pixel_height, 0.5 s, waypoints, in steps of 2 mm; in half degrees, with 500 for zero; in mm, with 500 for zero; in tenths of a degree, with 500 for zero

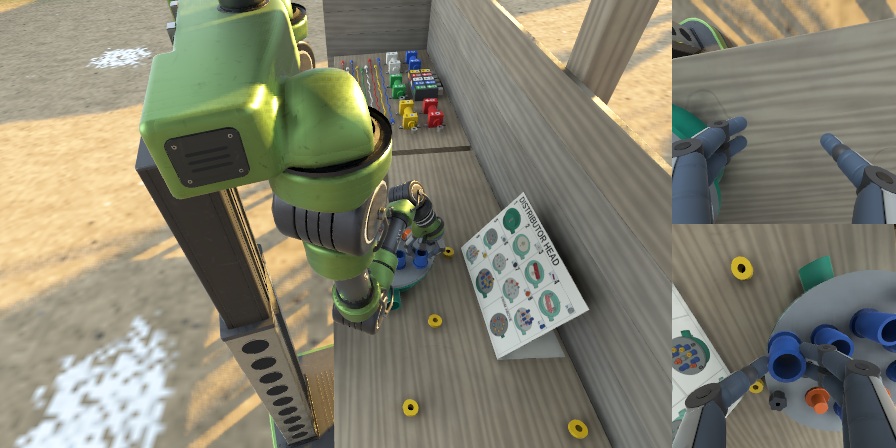R 203 892 715, -3 100 1, -96 -3 27, 29, tips 0 -22 143, 12 24 146, -12 24 146. L 32 954 1101, 0 100 0, 24 0 97, 80, tips 0 49 145, 12 -48 146, -12 -48 146. Base. Camera 1888, -5 72 69, 100 7 0

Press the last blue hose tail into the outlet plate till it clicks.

R413238494501497500485t500535482i500469487m500467486 L360188467500500500501t500500500i500500500m500500500 B500500500
